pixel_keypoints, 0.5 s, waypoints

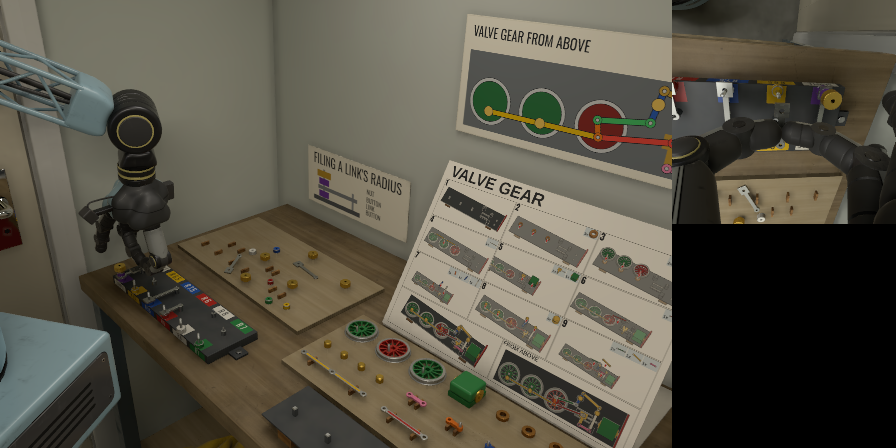R -350 73 1096, -11 85 52, -70 -44 57, 0, tips 0 -14 158, 30 100 173, 0 8 161, -30 100 173. Base. Camera 612, 1 -90 -44

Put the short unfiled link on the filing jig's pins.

R302484500309572499304565500t500502499i500500500m500495496r500500500 B500500500
